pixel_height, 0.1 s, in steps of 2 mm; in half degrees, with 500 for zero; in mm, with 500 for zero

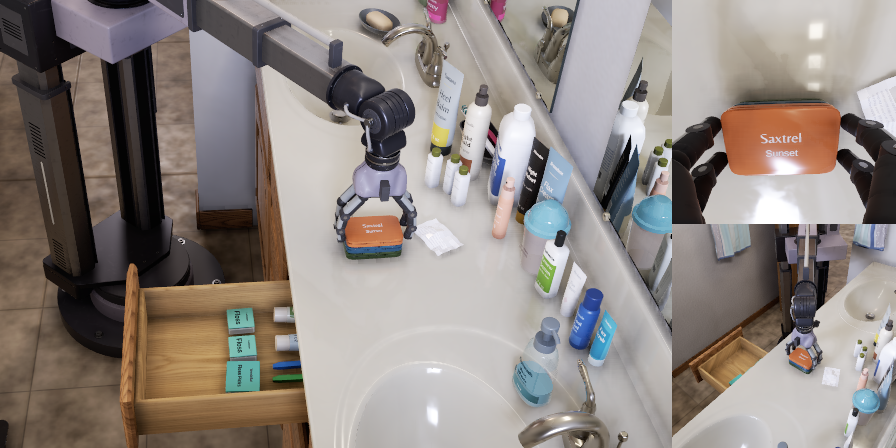R 128 1067 1245, 0 100 0, 99 0 14, 107, tips 18 -64 148, 18 59 147, -18 59 147, -18 -63 147. Camera 1921, 4 65 76, 100 -5 0

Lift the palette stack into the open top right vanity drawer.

R373227427500500500517t500493499i500510500m500510500r500493500
